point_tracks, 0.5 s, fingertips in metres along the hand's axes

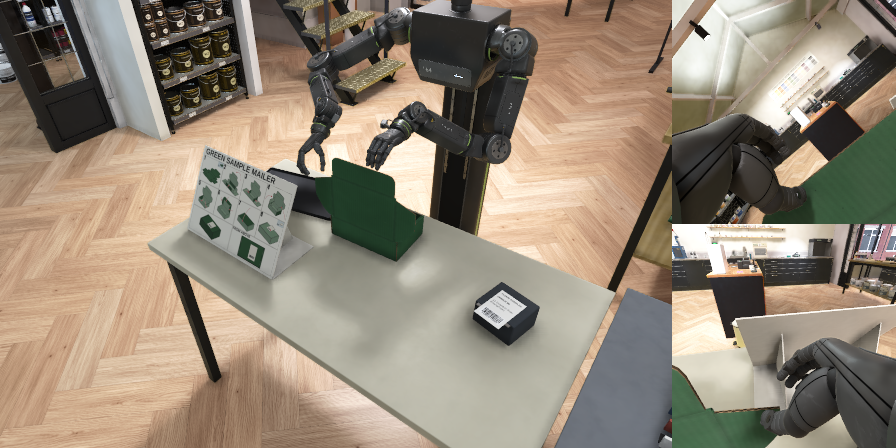R -67 -170 1492, 26 97 0, -94 25 -24, 35, tips 13 15 104, 18 63 105, 4 63 105, -11 64 102, -23 66 91. L 106 -166 1326, -35 93 8, 49 10 87, 35, tips 12 -15 104, 18 -63 105, 3 -63 105, -11 -64 102, -23 -66 92. Base. Camera 1023, -5 -78 -62
0: (303.8, 131.8, 1.492)
1: (321.9, 166.9, 1.498)
2: (305.2, 170.7, 1.485)
3 thumb: (0.013, 0.015, 0.104)
4 index: (0.018, 0.063, 0.105)
5 middle: (0.004, 0.063, 0.105)
6 ring: (-0.011, 0.064, 0.102)
7 little: (-0.023, 0.066, 0.091)
10: (388.3, 122.7, 1.316)
11: (377.0, 165.7, 1.350)
12: (368.8, 161.5, 1.302)
13 thumb: (0.012, -0.015, 0.104)
14 index: (0.018, -0.063, 0.105)
15 middle: (0.003, -0.063, 0.105)
16 ring: (-0.011, -0.064, 0.102)
17 little: (-0.023, -0.066, 0.092)
base: (0.000, 0.000, 0.000)

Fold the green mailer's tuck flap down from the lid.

0: (304.3, 131.7, 1.490)
1: (322.4, 166.7, 1.497)
2: (305.7, 170.6, 1.483)
5 middle: (0.004, 0.063, 0.106)
7 little: (-0.023, 0.065, 0.092)
10: (388.1, 122.6, 1.316)
11: (376.9, 165.6, 1.350)
12: (368.6, 161.4, 1.302)
13 thumb: (0.012, -0.015, 0.105)
14 index: (0.018, -0.064, 0.106)
